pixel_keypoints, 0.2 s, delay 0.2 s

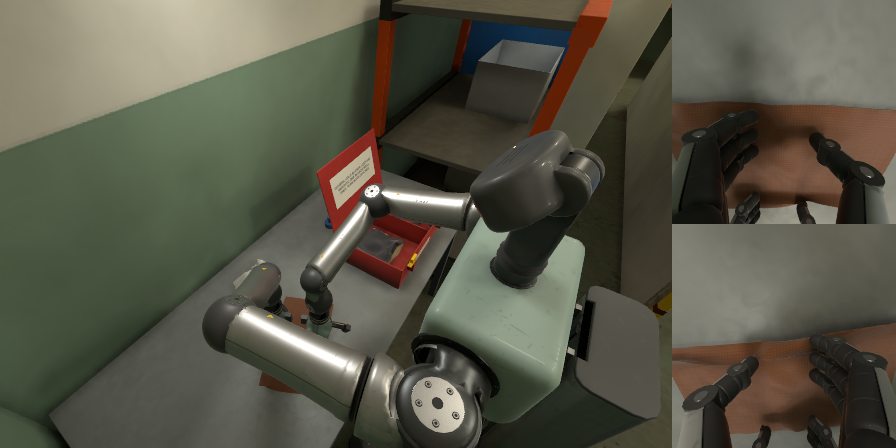R -52 383 1031, -2 73 68, -16 67 -73, 58, tips 0 -39 145, 23 37 146, 0 37 147, -23 37 147. L -185 367 1049, 3 74 67, 18 -67 72, 58, tips 0 38 145, 23 -37 147, 0 -37 147, -23 -37 146. Base. Camera 1016, -1 -73 -69

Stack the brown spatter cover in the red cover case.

R483644503486655506481692499t500500500i500500500m500500500r500500500 L438635504449645507441682500t500500500i500500500m500500500r500500500 B500500500
